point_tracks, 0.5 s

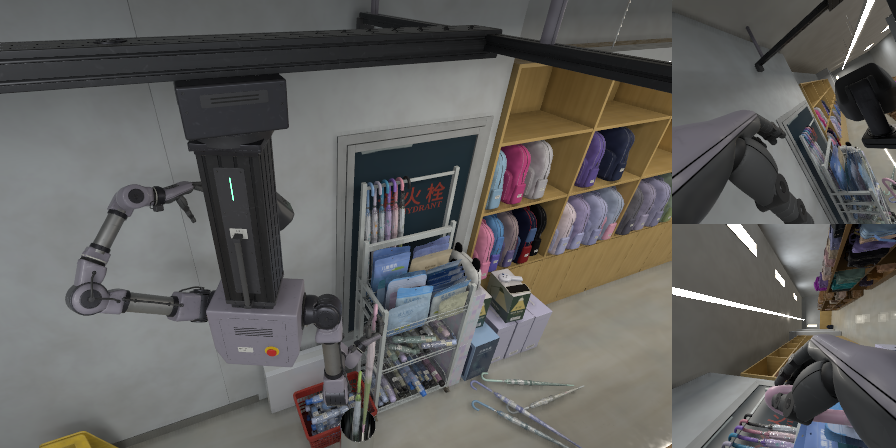R 183 433 1757, 8 -97 24, 100 8 -2, 8, tips 15 35 124, 21 58 125, 5 57 125, -11 52 122, -29 53 110. L -454 -63 1287, 49 52 70, -51 82 -25, 96, tips 15 12 123, 26 -105 124, 5 -106 125, -16 -106 122, -40 -102 103. Base. Camera 2579, 1 -84 -55
0: (372.7, 342.6, 1.728)
1: (371.2, 315.5, 1.757)
2: (377.2, 316.0, 1.756)
3: (0.015, 0.035, 0.124)
4: (0.021, 0.058, 0.125)
5: (0.005, 0.057, 0.125)
6: (-0.011, 0.052, 0.122)
7: (-0.029, 0.053, 0.110)
10: (174.6, 184.0, 1.202)
11: (192.0, 218.6, 1.272)
12: (212.2, 191.0, 1.302)
13: (0.015, 0.012, 0.123)
14: (0.026, -0.105, 0.124)
15: (0.005, -0.106, 0.125)
16: (-0.016, -0.106, 0.122)
17: (-0.040, -0.102, 0.103)
base: (0.000, 0.000, 0.000)

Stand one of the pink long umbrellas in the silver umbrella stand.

0: (371.6, 340.4, 1.754)
1: (370.6, 313.9, 1.783)
2: (374.8, 314.2, 1.782)
3: (0.021, 0.063, 0.111)
4: (0.020, 0.037, 0.115)
5: (0.005, 0.047, 0.121)
7: (-0.030, 0.053, 0.110)
10: (174.6, 184.1, 1.202)
11: (192.0, 218.7, 1.272)
12: (212.2, 191.1, 1.301)
